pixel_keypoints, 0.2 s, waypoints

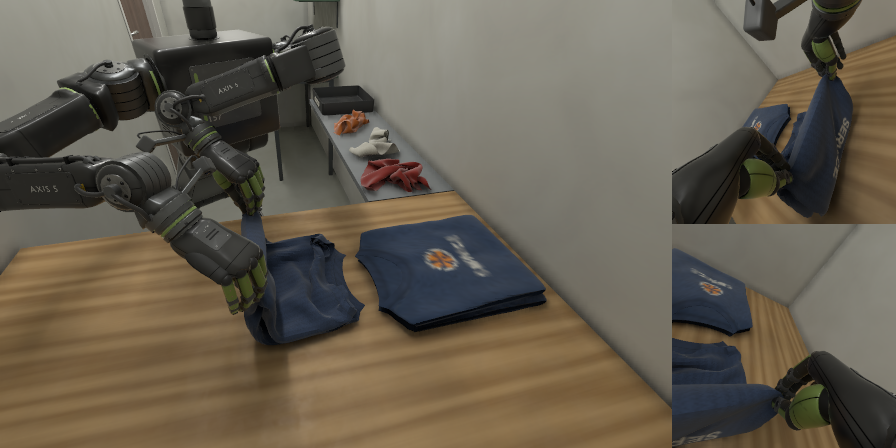R -133 106 499, 11 81 57, 93 11 -34, 0, tips 19 42 123, 23 56 127, 8 49 127, -12 47 121, -28 50 109. L -192 -33 671, 13 81 57, -89 -16 43, 0, tips 14 -47 124, 16 -62 127, 4 -59 126, -12 -48 120, -28 -53 109. Base. Camera 547, 2 -78 -62

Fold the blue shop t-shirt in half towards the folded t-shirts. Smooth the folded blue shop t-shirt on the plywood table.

R389506495t500530484i496477490m497488494r500501500l500500500 L390393497t505467482i503525491m501512495r500500500 B500500500
